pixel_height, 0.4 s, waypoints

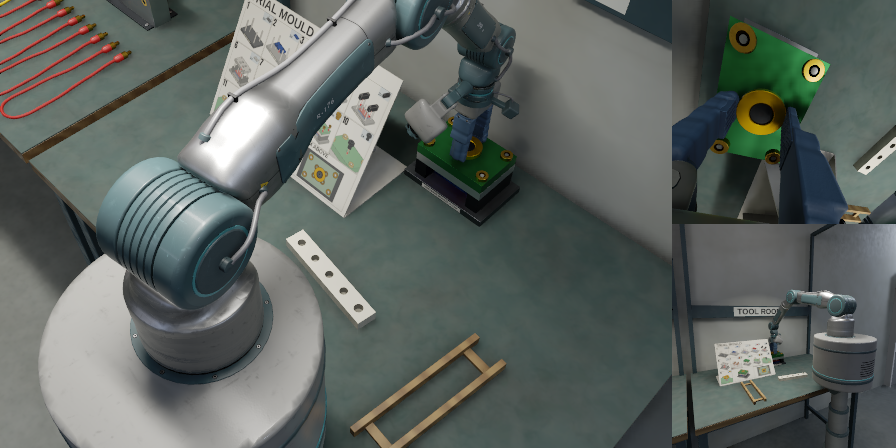R 236 1042 996, -6 99 -8, -64 -10 -76, 55. Base. Camera 1156, 0 79 62, 100 0 0

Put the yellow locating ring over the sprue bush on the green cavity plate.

R459152111500500500511 B500500500
